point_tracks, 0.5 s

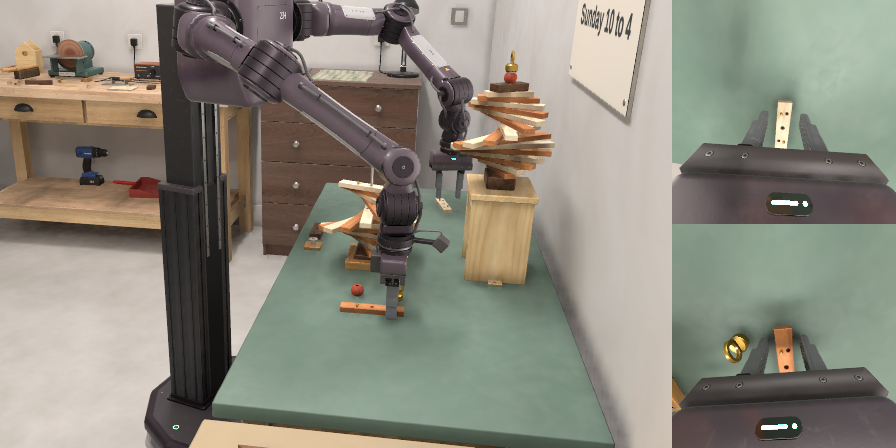R 109 162 1344, -2 94 34, -13 34 -93, 44. L 313 -84 1915, -2 94 35, -100 1 -9, 44. Base. Camera 627, 2 -94 -34
0: (394.2, 249.2, 1.303)
1: (391.8, 298.8, 1.374)
2: (390.0, 313.5, 1.314)
10: (450.8, 150.8, 1.873)
11: (436.0, 192.8, 1.912)
12: (458.5, 192.6, 1.918)
base: (0.000, 0.000, 0.000)

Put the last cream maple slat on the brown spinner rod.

0: (394.3, 248.7, 1.302)
1: (391.3, 303.2, 1.353)
2: (390.7, 307.9, 1.334)
10: (450.7, 150.7, 1.873)
11: (435.9, 192.7, 1.912)
12: (458.5, 192.5, 1.918)
